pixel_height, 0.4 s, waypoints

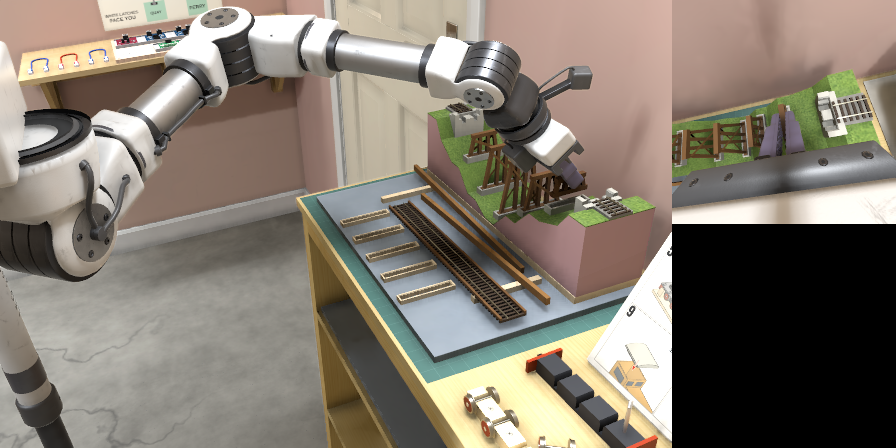R 296 443 825, 59 77 24, 35 2 -94, 7. Camera 589, -4 52 86, 100 7 0

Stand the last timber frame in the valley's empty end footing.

R568178141500500500499
